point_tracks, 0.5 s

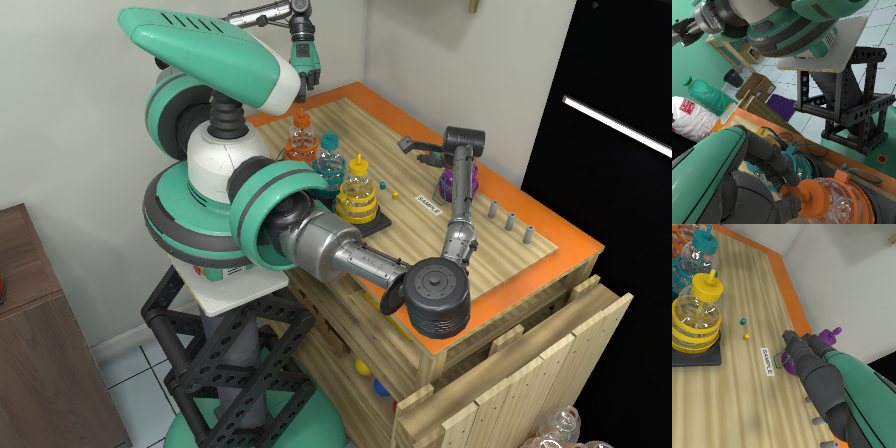R 221 -74 1220, -2 74 67, 8 -66 74, 30, tips 55 104 75, 27 143 97, 4 153 102, -17 145 98, -40 123 86. L -97 -337 1480, -1 75 67, -8 -66 74, 7, tips 16 -34 124, 24 -55 125, 6 -58 126, -10 -43 56, -22 -41 51. Base. Camera 1848, 2 -75 -66
0: (444.7, 142.8, 1.140)
1: (437.2, 196.4, 1.202)
2: (436.1, 182.2, 1.239)
3: (0.055, 0.104, 0.075)
4: (0.027, 0.143, 0.097)
5: (0.004, 0.153, 0.102)
6: (-0.017, 0.145, 0.098)
7: (-0.040, 0.123, 0.086)
10: (296.8, 51.9, 1.400)
11: (298.1, 92.5, 1.490)
12: (298.4, 97.7, 1.470)
13: (0.016, -0.034, 0.124)
14: (0.024, -0.055, 0.125)
15: (0.006, -0.058, 0.126)
16: (-0.010, -0.043, 0.056)
17: (-0.022, -0.041, 0.051)
base: (0.000, 0.000, 0.000)

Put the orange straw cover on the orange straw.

0: (445.0, 143.1, 1.140)
1: (437.5, 196.6, 1.202)
2: (436.3, 182.4, 1.239)
3: (0.056, 0.104, 0.075)
6: (-0.018, 0.145, 0.097)
10: (297.9, 54.7, 1.404)
11: (299.0, 95.7, 1.491)
12: (299.2, 99.5, 1.476)
13: (0.016, -0.045, 0.121)
14: (0.023, -0.051, 0.123)
15: (0.006, -0.051, 0.123)
16: (-0.010, -0.044, 0.055)
17: (-0.021, -0.041, 0.051)
